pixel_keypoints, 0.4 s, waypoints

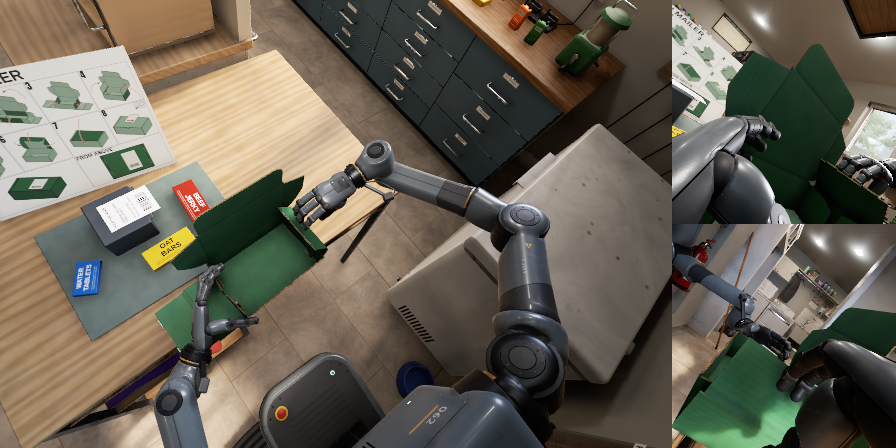R -56 -12 818, -55 58 60, -60 22 -77, 56, tips 16 11 123, 27 83 124, 6 83 124, -16 83 121. L -222 159 730, 73 -48 48, 50 86 9, 96, tips 16 25 117, 31 -121 114, 6 -121 115, -19 -118 114. Base. Camera 1645, 20 -40 -89

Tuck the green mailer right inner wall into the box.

R487463516472503512451515501t500500500i500500500m500501500r500500500 L353651512415634508389570514t500493502i500503501m500504502r500504503 B500500500
